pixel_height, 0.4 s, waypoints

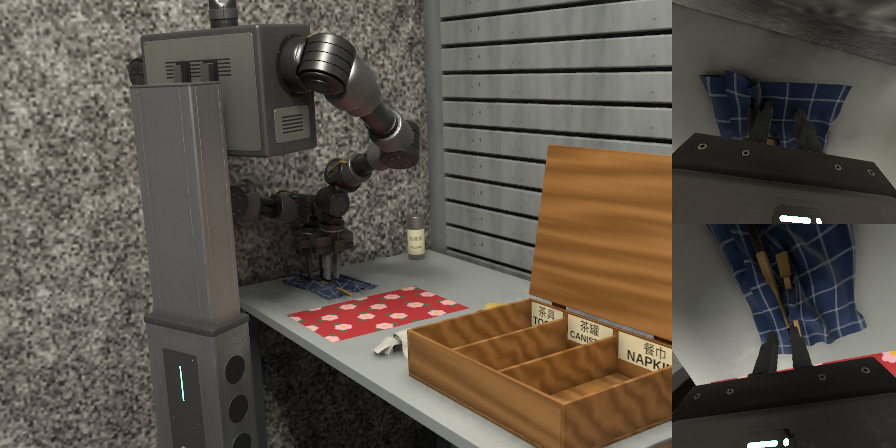R -44 582 2092, -6 99 12, 87 0 49, 18. L -92 626 2238, 0 100 0, 87 0 49, 30. Base. Camera 639, -1 21 98, 100 6 0

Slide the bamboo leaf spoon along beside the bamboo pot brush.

R343277052497500499500 L316275011 B500500500
